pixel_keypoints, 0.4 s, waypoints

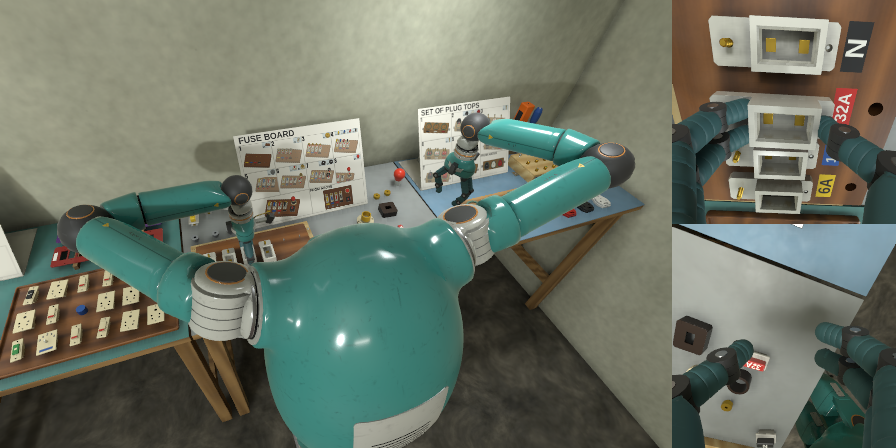R 347 -92 1065, -6 68 73, 68 56 -47, 47, tips 0 -33 145, 12 32 147, -12 32 147. L -250 81 984, -7 69 73, 35 70 -63, 45, tips 0 31 145, 12 -31 146, -12 -31 146. Base. Camera 856, 6 -69 -72

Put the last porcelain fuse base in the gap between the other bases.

R623407499601445502620464497t500500500i500500500m500500500 L407502508414554512411534502t500465486i500528491m500528491 B499500500
